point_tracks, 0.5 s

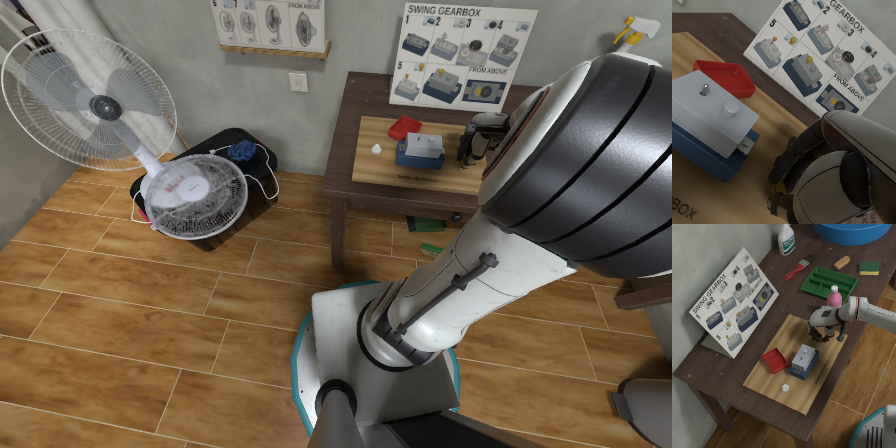R 393 -193 732, 3 49 87, 14 -87 48, 8, tips 22 53 176, 35 81 177, 10 82 178, -15 61 79, -31 59 72. Camera 1307, 0 -51 -86
0: (485.9, 125.7, 0.627)
1: (466.0, 162.4, 0.725)
2: (465.0, 155.6, 0.739)
3: (0.022, 0.053, 0.176)
4: (0.035, 0.081, 0.177)
5: (0.010, 0.082, 0.178)
6: (-0.015, 0.061, 0.079)
7: (-0.031, 0.059, 0.072)

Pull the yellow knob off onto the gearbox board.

0: (484.4, 127.8, 0.633)
1: (464.8, 163.0, 0.733)
2: (464.1, 158.1, 0.743)
3: (0.025, 0.089, 0.160)
4: (0.030, 0.064, 0.170)
5: (0.008, 0.063, 0.169)
7: (-0.030, 0.059, 0.073)
